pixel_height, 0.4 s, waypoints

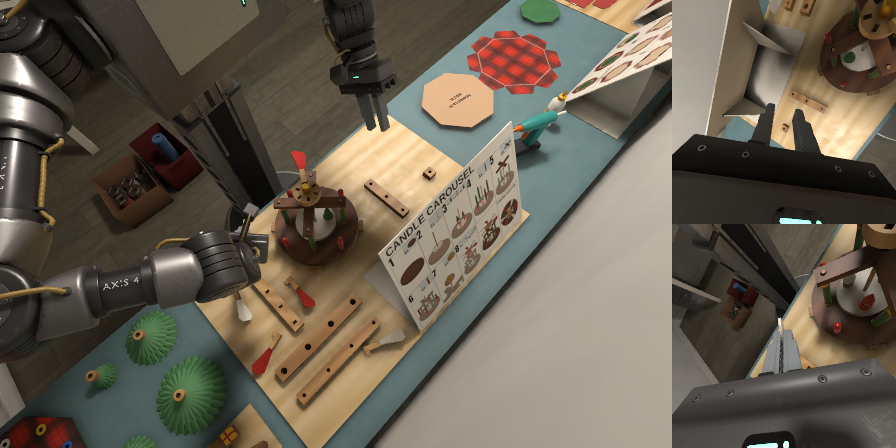R -255 682 297, -23 73 64, 96 28 1, 2. L 46 566 484, 25 85 -46, -72 48 51, 26. Base. Camera 877, -7 91 41, 100 7 0

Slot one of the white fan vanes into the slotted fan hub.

R261226243509546520498 L353140324480539477503
